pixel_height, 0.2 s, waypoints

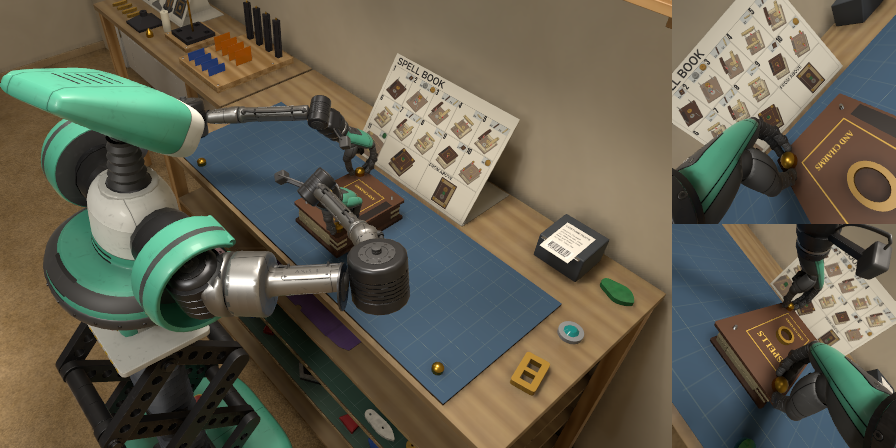R 2 988 1018, 1 100 -3, 50 2 87, 24, tips 15 29 124, 24 67 125, 6 68 125, -10 42 56, -22 42 51. L 59 989 1227, -1 100 0, -90 -1 -43, 25, tips 15 -27 124, 24 -68 125, 7 -67 125, -9 -41 57, -22 -41 52. Base. Camera 1081, 0 70 72, 100 0 0

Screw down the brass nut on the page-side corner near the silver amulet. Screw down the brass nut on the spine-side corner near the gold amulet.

R336224093500454501499t500500500i500499500m500500500r500500500l501500500 L359168093501454500499t500500500m500500500r500501502l500500502 B500500500
